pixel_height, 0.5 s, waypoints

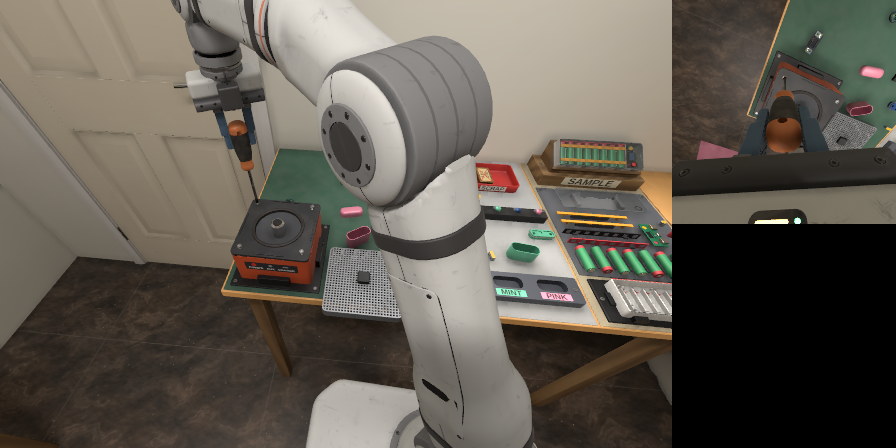R -178 313 496, 0 100 0, 92 0 38, 31. Base. Head 8 48. Camera 579, 0 74 67, 100 0 0

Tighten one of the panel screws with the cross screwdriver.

R239140263500598500491 B500500500
